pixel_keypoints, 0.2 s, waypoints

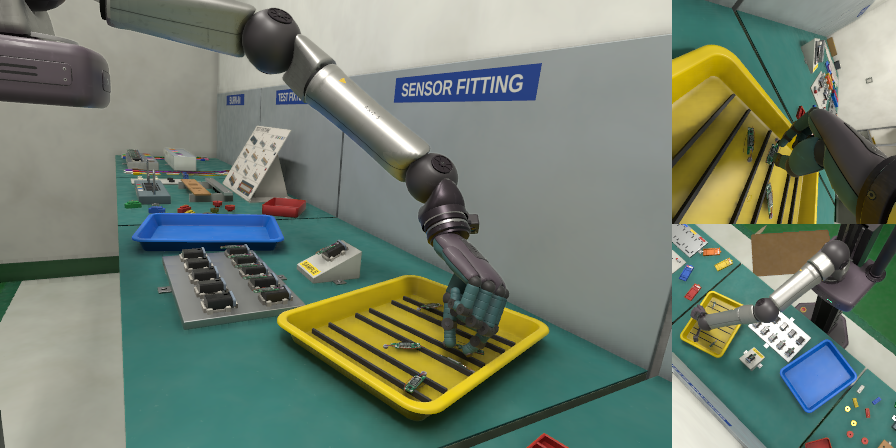R 162 153 549, -32 95 -5, 66 19 -73, 3, tips 15 33 125, 16 60 125, 6 44 74, -10 40 66, -21 39 60. Base. Camera 1096, 7 -97 -23

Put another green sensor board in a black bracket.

R648559504612682509630696503t500500500i500501501m500500500r500500500l500500500 B500500500
